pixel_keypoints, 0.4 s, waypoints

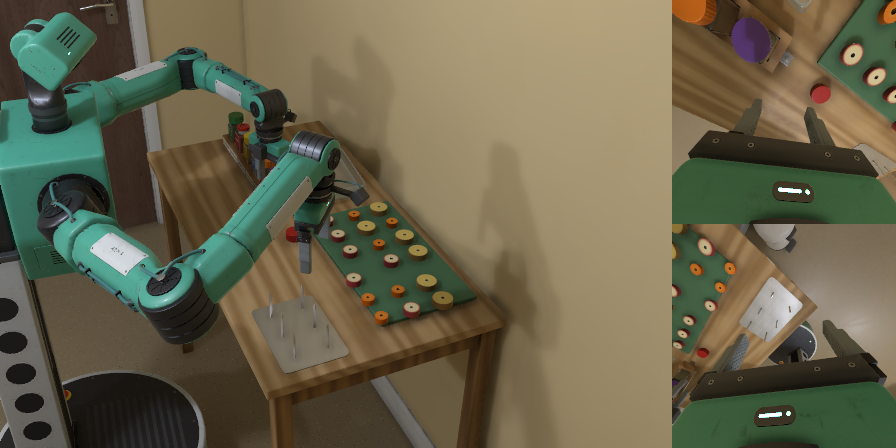R -40 48 1502, -1 83 55, -27 53 -80, 110. L -167 -114 2013, -2 83 55, 73 39 -56, 63. Base. Camera 1154, 1 -83 -55

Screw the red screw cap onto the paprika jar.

R478456500488508500468565500 L454421490467490491443473489 B500500500
